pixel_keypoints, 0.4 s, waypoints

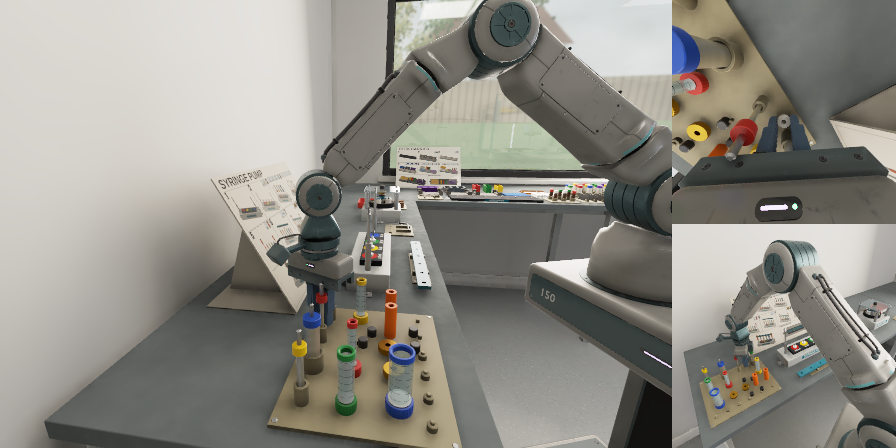R -26 165 575, 1 96 27, -80 -15 58, 17. Camera 338, -1 -96 -26

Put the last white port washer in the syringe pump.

R485427460491533471482529454
